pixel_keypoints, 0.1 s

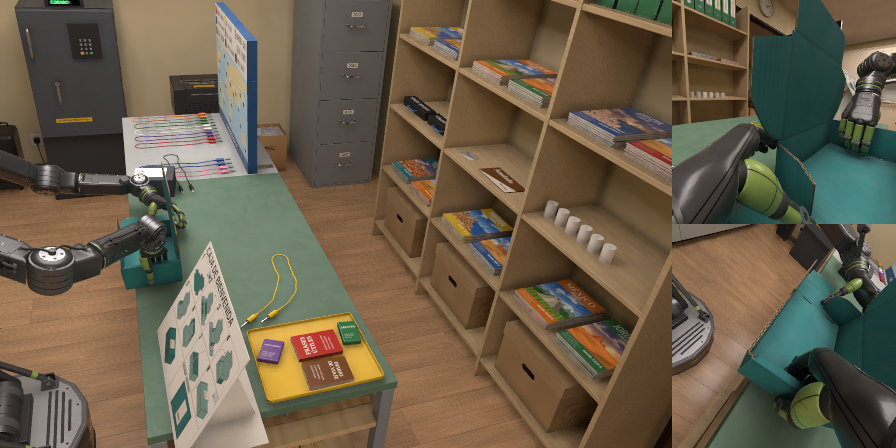R -542 165 1626, 0 94 35, -36 -33 87, 12, tips 15 42 122, 20 72 124, 4 67 124, -12 68 121, -27 70 110. L -571 15 1835, 14 92 -36, -92 25 30, 96, tips 21 13 123, 21 -105 124, 4 -106 125, -12 -107 121, -28 -103 103. Base. Camera 1899, 7 -85 -52

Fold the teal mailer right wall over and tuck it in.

R310528503316588500315580504t500494501i501499501m500503501r500496501l500495500 L326461503313518504341503503t477508493i500496498m500501500r500499500l500499499 B500500500
